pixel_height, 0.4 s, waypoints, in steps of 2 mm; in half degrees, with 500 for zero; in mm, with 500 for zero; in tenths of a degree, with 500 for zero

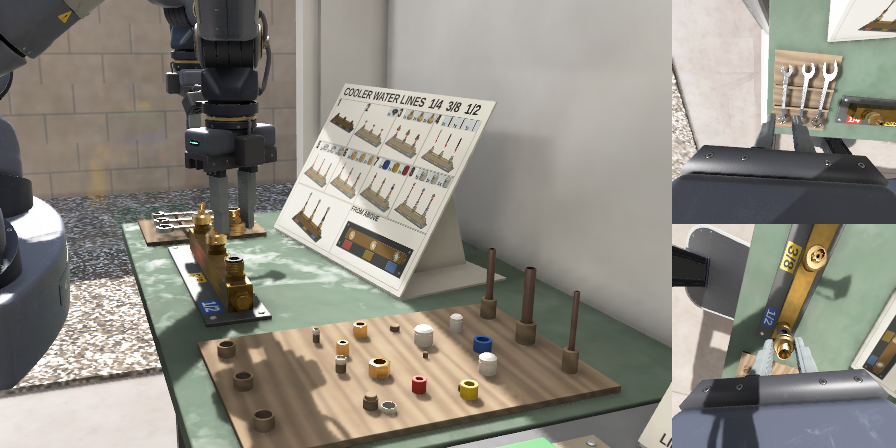R -129 232 888, 0 100 0, 68 0 73, 30. L -264 181 1326, 0 100 0, 35 0 -94, 24. Base. Camera 1131, 0 26 97, 100 -1 0

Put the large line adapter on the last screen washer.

R233225446500485500470 L193134475500500500500 B500500500
